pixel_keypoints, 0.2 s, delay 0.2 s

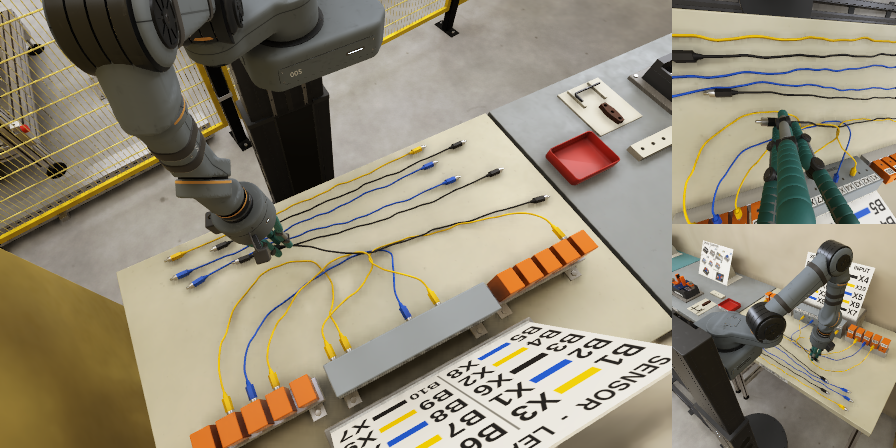R -122 46 814, 25 39 89, 36 -89 28, 19. Base. Camera 1683, -4 -45 -89

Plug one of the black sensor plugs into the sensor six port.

R421508452441545465444525463 B500500500
